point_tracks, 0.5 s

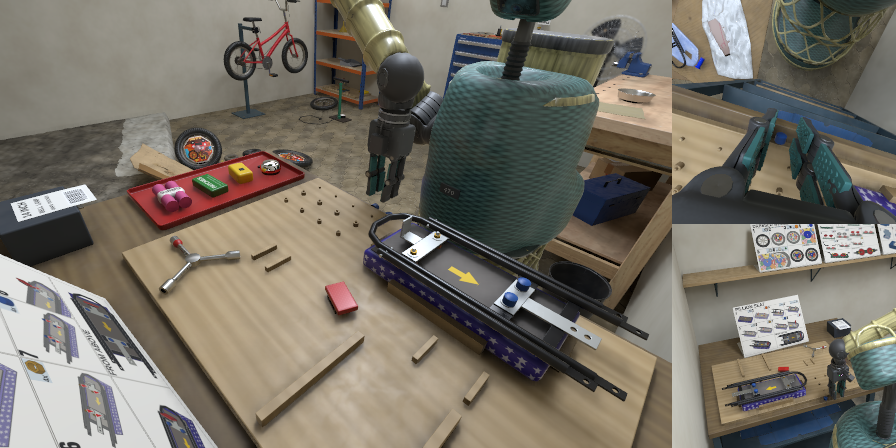R 104 -80 779, -7 84 55, 72 42 -56, 28. Camera 415, 5 -83 -56
0: (390.1, 134.9, 0.714)
1: (373.5, 183.5, 0.792)
2: (390.4, 191.3, 0.766)

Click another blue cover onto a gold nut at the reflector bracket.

0: (389.3, 141.7, 0.720)
1: (372.9, 189.2, 0.798)
2: (389.8, 197.1, 0.772)
